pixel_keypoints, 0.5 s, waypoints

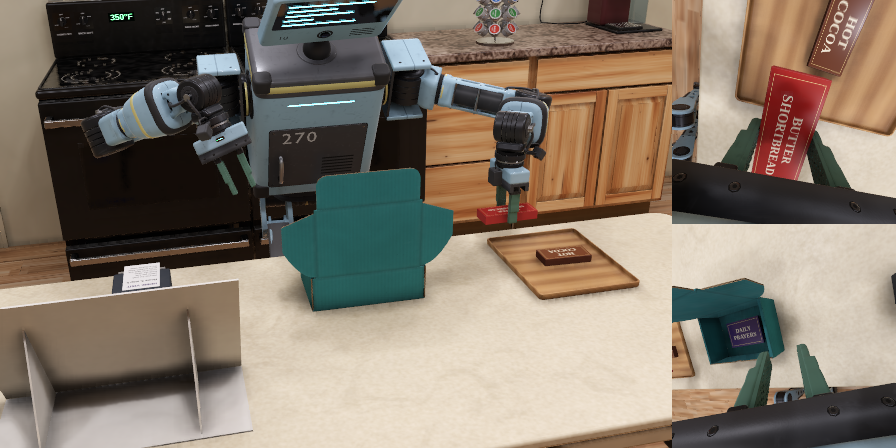R -196 -82 1584, 40 90 19, -91 41 -2, 31. L 400 -26 1768, 3 91 40, 23 39 -89, 51. Base. Camera 1559, -3 -91 -40

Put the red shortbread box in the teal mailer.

R382362500 L614429452617513454608497452 B500500500
